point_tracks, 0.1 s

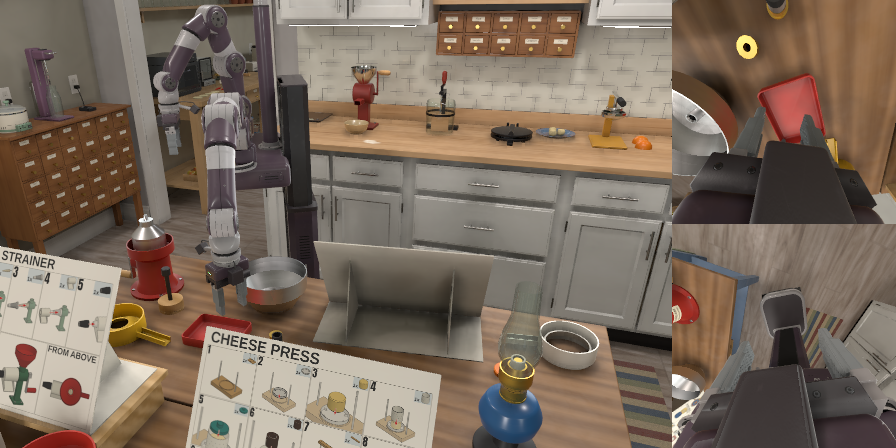R -566 -270 1830, 2 92 40, -17 -39 90, 94. L -261 200 1297, 0 91 42, -73 29 -62, 52. Base. Camera 1588, -1 -91 -40
0: (169.3, 112.1, 1.782)
1: (172.4, 150.5, 1.779)
2: (176.0, 142.1, 1.882)
10: (225.9, 261.0, 1.247)
11: (217.8, 308.8, 1.275)
12: (242.4, 297.9, 1.319)
base: (0.000, 0.000, 0.000)

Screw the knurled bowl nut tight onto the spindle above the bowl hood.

0: (169.3, 112.1, 1.782)
1: (172.4, 150.6, 1.779)
2: (176.0, 142.1, 1.882)
10: (246.9, 268.3, 1.257)
11: (240.3, 316.7, 1.280)
12: (260.9, 303.7, 1.332)
